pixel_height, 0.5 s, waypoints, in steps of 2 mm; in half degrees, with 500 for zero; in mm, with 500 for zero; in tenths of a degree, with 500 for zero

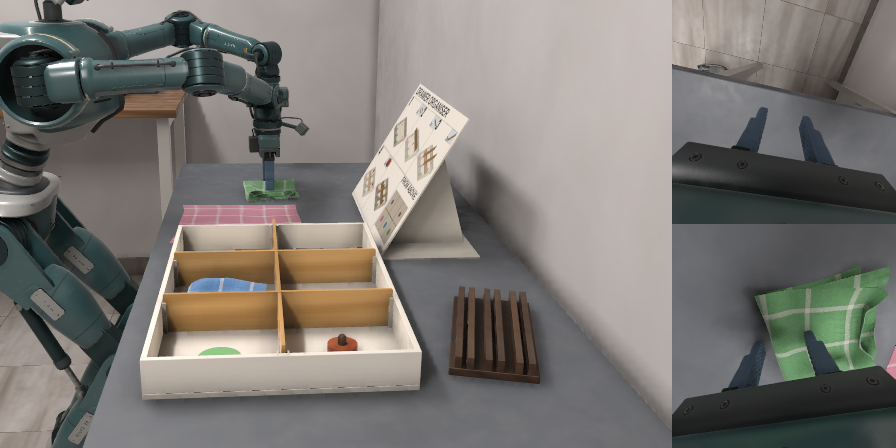R -154 508 1812, 1 100 -3, 18 -3 -98, 52. L -175 435 2041, 0 100 1, 100 0 9, 43. Base. Camera 1321, 1 32 95, 100 -2 0

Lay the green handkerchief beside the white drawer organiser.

R268183405500500500448 L267132443500500500500 B500500500
